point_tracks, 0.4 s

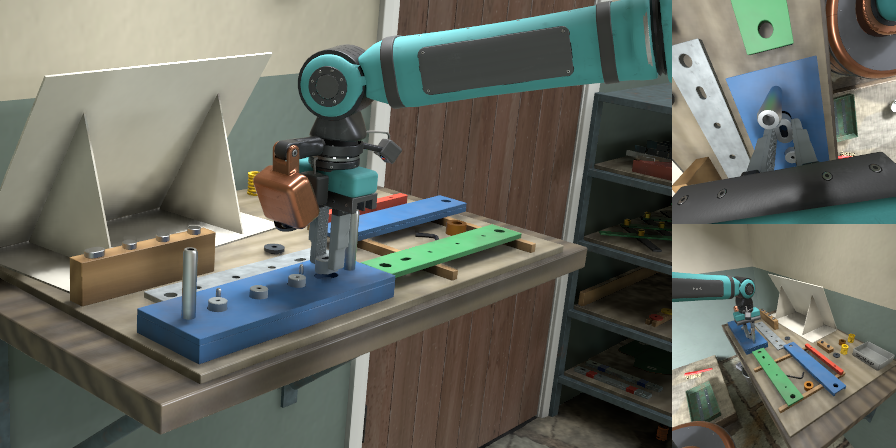R -11 41 1319, -7 96 29, 73 24 -64, 21. Base. Camera 493, 7 -95 -29
0: (332.7, 163.7, 1.285)
1: (314.7, 251.2, 1.332)
2: (338.0, 259.7, 1.306)
base: (0.000, 0.000, 0.000)

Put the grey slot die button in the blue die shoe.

0: (331.6, 173.0, 1.288)
1: (309.5, 258.4, 1.340)
2: (341.2, 270.2, 1.305)
